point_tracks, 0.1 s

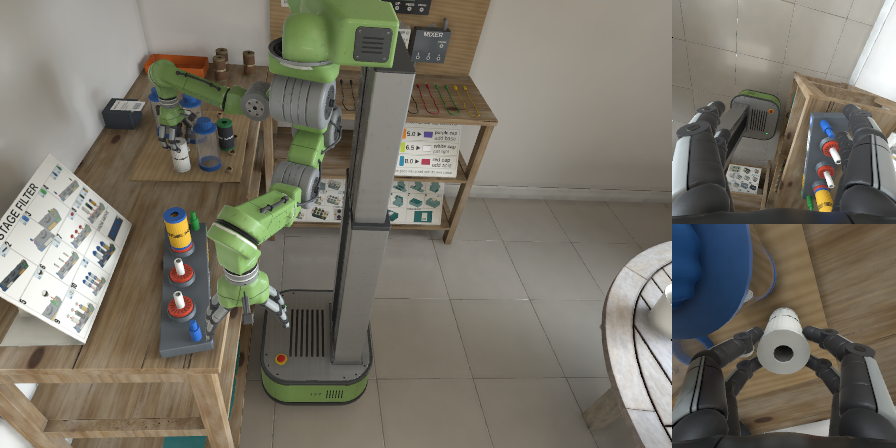R -552 -280 1492, -7 73 68, -28 64 -71, 42, tips 19 -29 146, 18 28 146, -18 29 146, -18 -30 146. L -178 196 861, -8 73 68, -97 10 -22, 126, tips 18 74 147, 18 -74 147, -18 -74 147, -18 74 147. Base. Camera 965, 8 -73 -68
0: (170.4, 111.7, 1.411)
1: (181.6, 138.4, 1.514)
2: (172.0, 147.4, 1.470)
3: (0.019, -0.029, 0.146)
4: (0.018, 0.028, 0.146)
5: (-0.018, 0.029, 0.146)
6: (-0.018, -0.030, 0.146)
10: (242.1, 282.9, 0.779)
11: (208.9, 326.2, 0.845)
12: (282.6, 315.1, 0.877)
13: (0.018, 0.074, 0.147)
14: (0.018, -0.074, 0.147)
15: (-0.018, -0.074, 0.147)
16: (-0.018, 0.074, 0.147)
base: (0.000, 0.000, 0.000)

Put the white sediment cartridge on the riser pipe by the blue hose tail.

0: (170.4, 111.7, 1.411)
1: (180.3, 139.6, 1.508)
2: (173.4, 146.0, 1.477)
3: (0.019, -0.017, 0.143)
4: (0.018, 0.010, 0.141)
5: (-0.018, 0.010, 0.141)
6: (-0.018, -0.010, 0.141)
10: (242.2, 282.7, 0.779)
11: (209.0, 326.1, 0.845)
12: (282.7, 314.9, 0.877)
